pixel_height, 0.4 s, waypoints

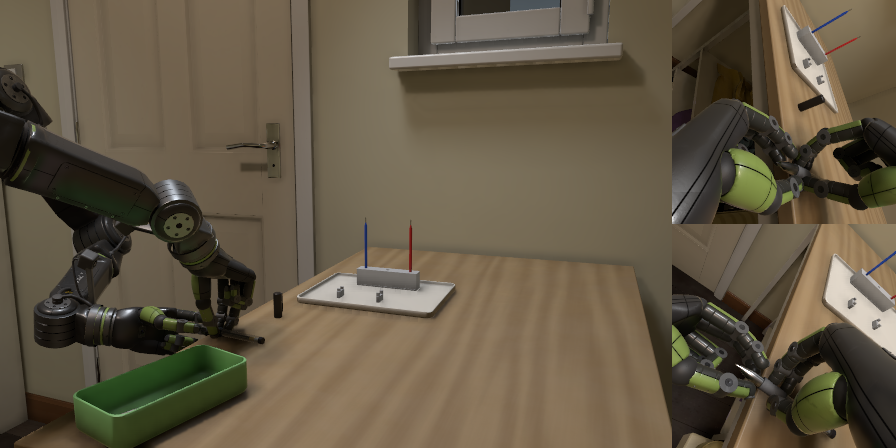R -182 303 858, 0 100 1, 44 -1 90, 6, tips 16 36 124, 24 58 124, 7 56 125, -10 43 56, -22 42 51. L -216 309 875, 88 -2 -48, -46 -27 -84, 16, tips 15 -31 125, 23 -62 125, 6 -63 125, -10 -40 66, -21 -39 60. Base. Camera 317, 0 17 99, 100 2 0

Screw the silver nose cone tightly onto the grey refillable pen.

R217333003500498501494t502530487i497487495m498486493r500500500l500500500 L199326005434503537504t500502500i500498500m500498500r500500500l501500499 B500500500
